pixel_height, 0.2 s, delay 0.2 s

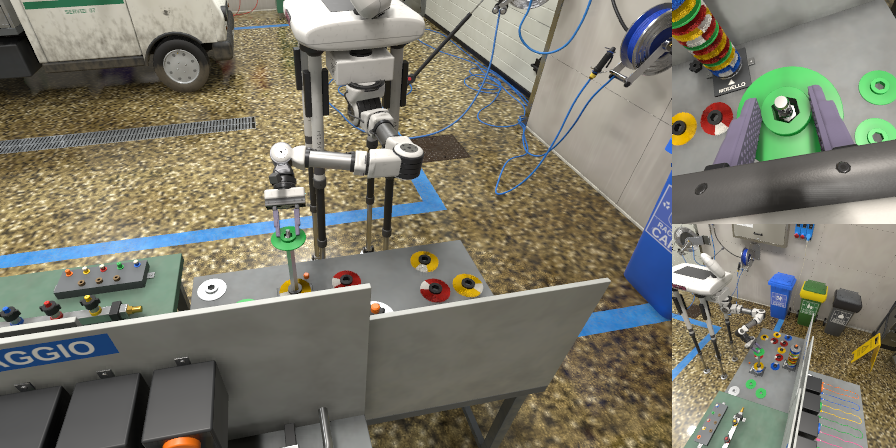R -148 759 863, 8 62 -78, -100 1 -10, 42. Base. Camera 1079, -1 65 76, 100 2 0

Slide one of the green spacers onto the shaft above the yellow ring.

R289251243500500500490 B500500500
